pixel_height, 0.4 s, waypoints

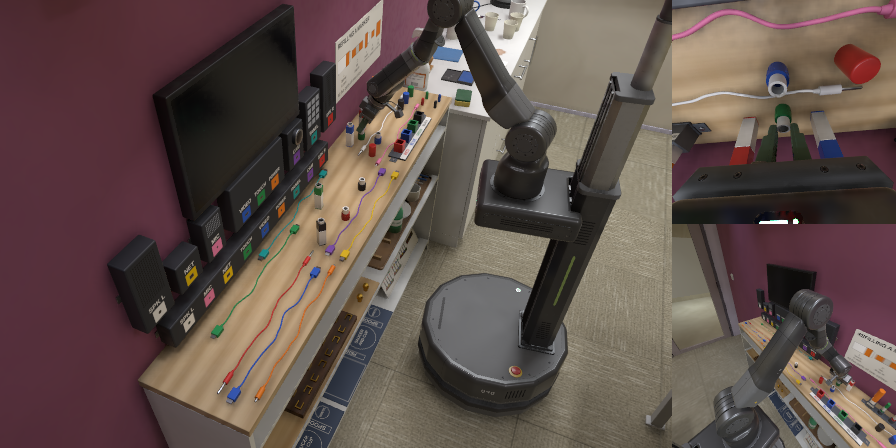R 92 1065 1693, -38 91 18, -42 0 -91, 17. Base. Camera 1113, 0 67 74, 100 0 0

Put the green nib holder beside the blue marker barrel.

R361127045500500500515 B500500500
